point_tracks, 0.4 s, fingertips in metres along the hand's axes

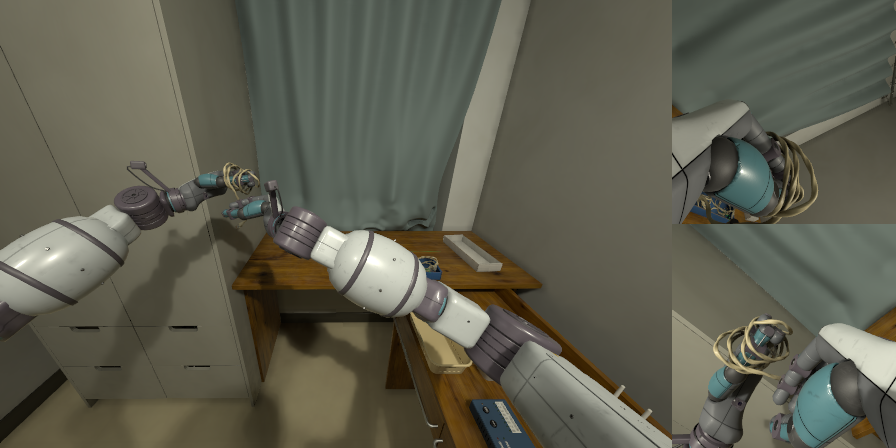R -267 -35 583, -97 6 22, 18 -40 90, 12, tips 22 42 153, 30 74 155, 6 74 154. L -240 -124 610, 99 -10 -14, -9 39 -92, 0, tips 21 -53 153, 30 -65 156, 6 -56 152. Base. Head 0 23. Camera 770, 0 -92 -39
0: (274.8, 206.3, 0.557)
1: (228.9, 211.9, 0.569)
2: (236.1, 207.7, 0.598)
3 thumb: (0.022, 0.042, 0.153)
4 index: (0.030, 0.074, 0.155)
5 middle: (0.006, 0.074, 0.154)
10: (206.6, 182.6, 0.626)
11: (245.0, 178.1, 0.601)
12: (248.3, 176.6, 0.619)
13 thumb: (0.021, -0.053, 0.153)
14 index: (0.030, -0.065, 0.156)
15 middle: (0.006, -0.056, 0.152)
base: (0.000, 0.000, 0.000)
head: (0.002, 0.400)

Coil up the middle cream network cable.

0: (277.2, 200.8, 0.591)
1: (233.9, 206.1, 0.603)
2: (240.5, 202.3, 0.632)
10: (206.4, 182.3, 0.625)
11: (244.8, 177.7, 0.600)
12: (248.2, 176.2, 0.618)
13 thumb: (0.025, -0.081, 0.140)
14 index: (0.028, -0.040, 0.145)
15 middle: (0.007, -0.052, 0.149)
head: (0.003, 0.398)
